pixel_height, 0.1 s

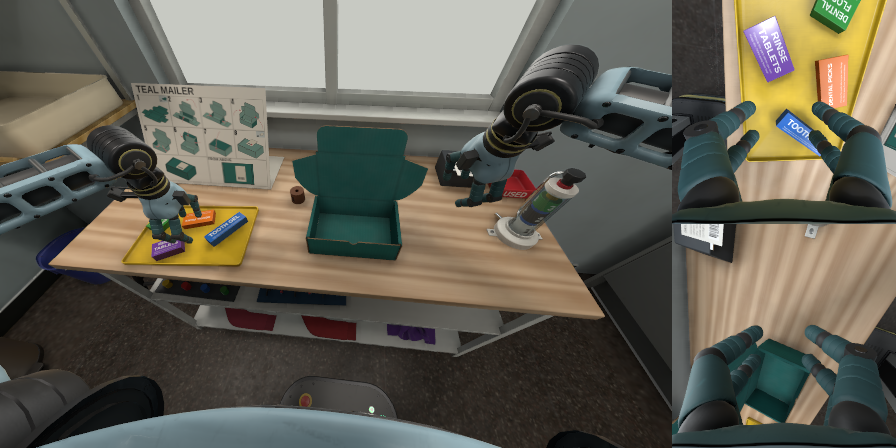R 265 311 354, 9 95 31, 21 29 -93, 43, tips 19 -29 131, 19 30 131, -19 29 131, -19 -35 131. L -371 427 346, -11 99 11, -4 -11 99, 58, tips 19 37 131, 19 -37 131, -19 -37 131, -19 37 131. Base. Head 6 50. Camera 520, 0 77 63, 100 0 0

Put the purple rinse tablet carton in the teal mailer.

R470183219497514508491t500505500i500495500m500495500r500505500 L170227090496479493501i500500500m500500500 B500500500
